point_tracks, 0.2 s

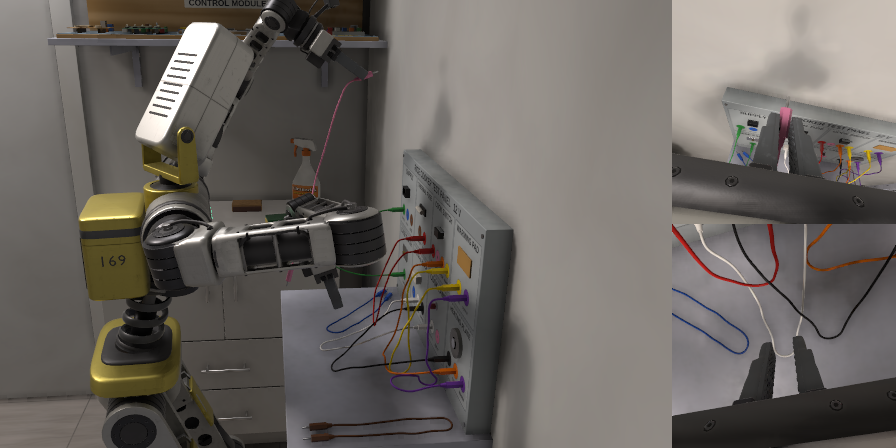R 0 160 1264, 31 89 34, 11 32 -94, 20. L 52 -323 1275, 81 52 27, 10 32 -94, 11. Base. Camera 685, 1 -95 -32
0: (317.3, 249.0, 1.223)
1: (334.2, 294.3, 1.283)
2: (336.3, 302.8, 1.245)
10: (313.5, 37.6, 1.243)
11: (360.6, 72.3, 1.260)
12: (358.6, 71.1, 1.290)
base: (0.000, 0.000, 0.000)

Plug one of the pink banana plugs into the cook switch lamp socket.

10: (313.5, 37.5, 1.243)
11: (360.2, 72.1, 1.265)
12: (358.9, 71.3, 1.284)
